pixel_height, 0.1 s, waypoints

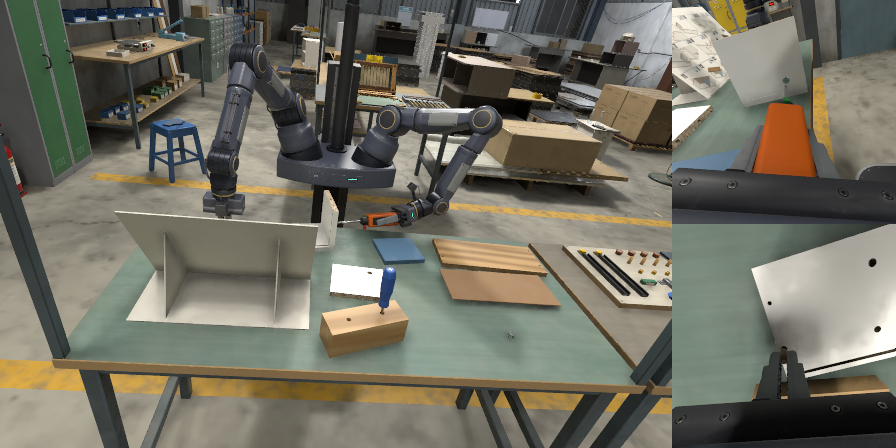R -268 630 1002, 0 100 0, 100 0 3, 6. L 215 634 1166, -93 27 -26, -16 34 93, 42. Base. Camera 682, 5 49 87, 99 -11 0

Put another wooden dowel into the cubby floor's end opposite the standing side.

R225233044499500500494 L377220049499501499490 B500500500
